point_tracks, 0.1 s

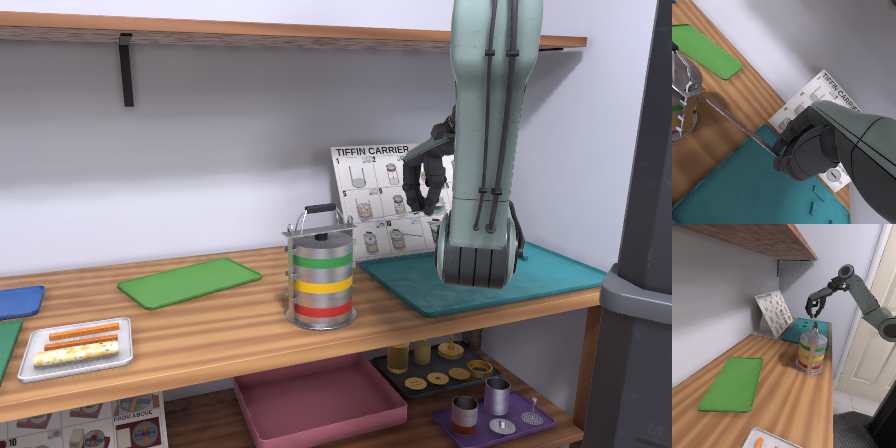R 179 -37 1086, 3 95 32, -56 -25 79, 4, tips 19 45 149, 31 68 150, 8 68 150, -13 45 71. Base. Camera 433, 1 -97 -26
0: (424.6, 146.3, 1.047)
1: (427.4, 206.3, 1.077)
2: (419.2, 203.6, 1.096)
3: (0.019, 0.045, 0.149)
4: (0.031, 0.068, 0.150)
5: (0.008, 0.068, 0.150)
6: (-0.013, 0.045, 0.071)
base: (0.000, 0.000, 0.000)

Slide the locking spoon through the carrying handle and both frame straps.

0: (422.3, 146.5, 1.045)
1: (424.3, 206.5, 1.075)
2: (417.5, 204.3, 1.091)
3: (0.021, 0.058, 0.144)
4: (0.029, 0.061, 0.147)
5: (0.007, 0.062, 0.147)
